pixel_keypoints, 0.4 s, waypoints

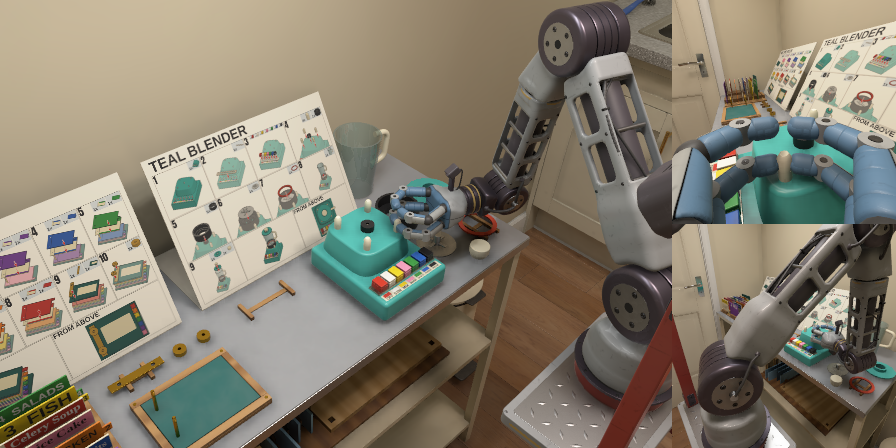R 113 -12 1267, -93 23 -29, -37 -57 73, 6, tips 19 -11 131, 18 11 131, -18 12 131, -18 -12 131. Base. Camera 924, 2 -77 -63

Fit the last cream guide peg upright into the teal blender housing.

R610470499561501492551479507t500486501i500514500m500503494r500497494 B500500500
